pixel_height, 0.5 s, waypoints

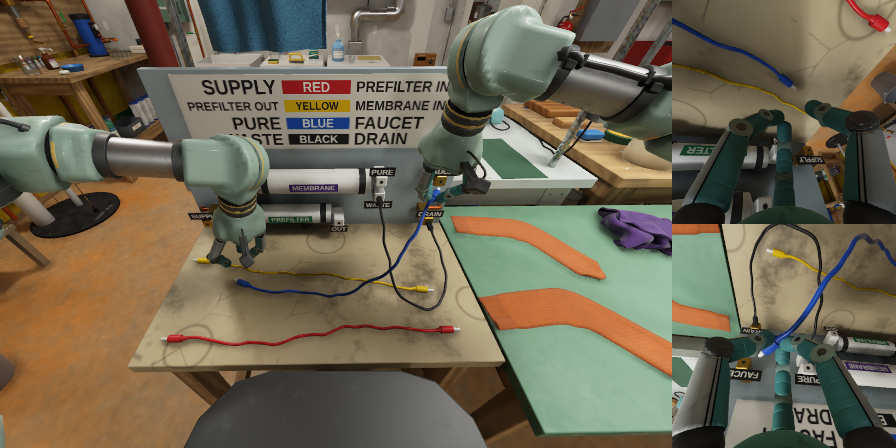R 178 280 403, -1 97 24, -93 -10 36, 4, tips 0 -21 145, 4 1 146, -6 1 147. L -201 405 369, -24 96 16, -62 -2 -78, 19, tips 0 36 147, 8 -4 147, -8 -4 147. Base. Head 0 41. Camera 527, 0 66 75, 100 0 0

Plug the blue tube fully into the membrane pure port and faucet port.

R428193247500500500535t500529483i463481461m539480459 L242268054500489503499t500500500i500500500m500500500 B500500500 E500500
